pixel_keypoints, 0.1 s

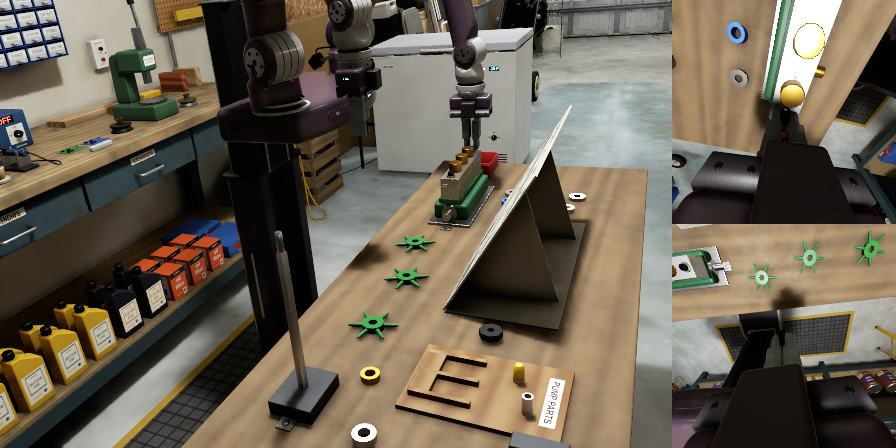R 49 -188 1165, 11 91 41, -38 42 -83, 5. L 341 -201 1481, 12 91 41, -92 -6 39, 12. Base. Camera 1385, -11 -91 -40

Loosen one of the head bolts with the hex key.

R518265500525355498522358502 L633308500629380495637378505 B500500500
